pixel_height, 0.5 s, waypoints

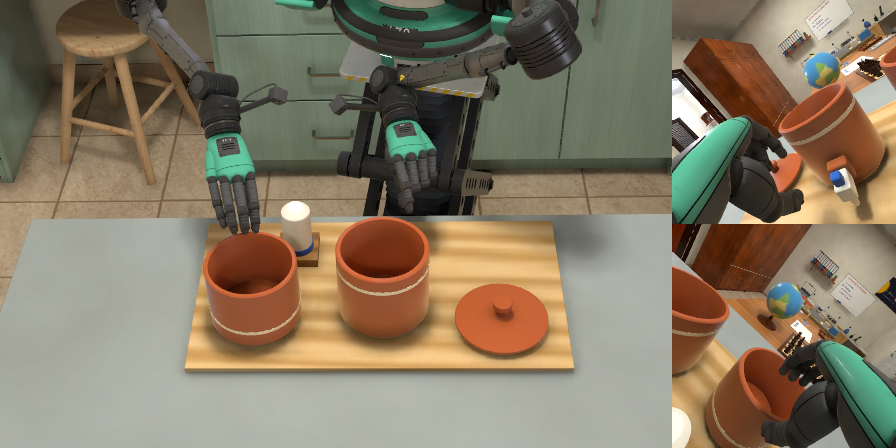R -196 1226 1328, 8 93 -36, 21 -37 -90, 58, tips 15 10 124, 21 83 126, 4 83 125, -13 84 121, -27 86 109. L 62 1267 1398, 7 83 -55, -14 56 82, 26, tips 15 -18 124, 15 -75 125, 7 -44 74, -10 -40 66, -22 -39 59. Base. Camera 1398, -3 68 73, 100 4 0

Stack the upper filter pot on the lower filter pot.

R247221160500500500491t500505500i500495500m500495500r500495500l500495500 L405201131500500500499t500499500i500499500m500500500r500499499l500500500 B500500500
